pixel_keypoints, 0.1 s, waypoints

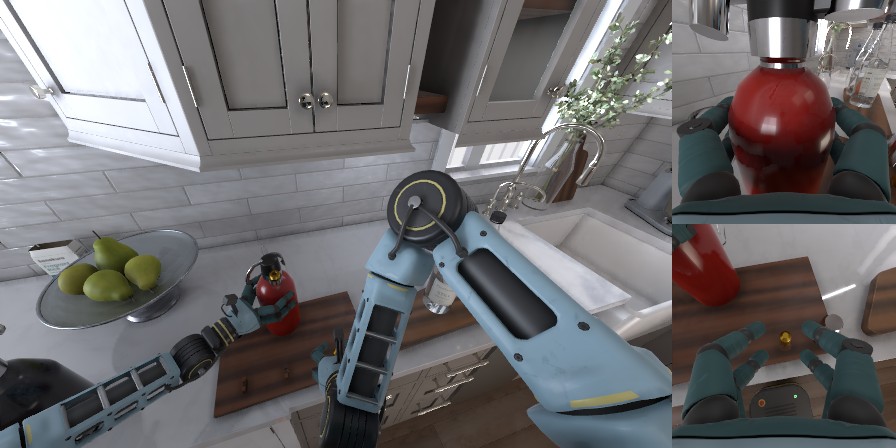R 2 304 524, -7 15 99, 100 -5 8, 37, tips 18 -27 131, 19 26 131, -19 26 131, -19 -27 131. L -158 177 603, 64 -46 61, 77 38 -52, 88, tips 19 50 132, 19 -55 132, -19 -58 131, -19 53 132. Base. Camera 664, 0 -80 -60

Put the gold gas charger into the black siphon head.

R505727529490690523511686522t500501500i500500500m500500500r500500500 L401644500452610507431583495t500469499i501546495m501540499r501459497 B501500500
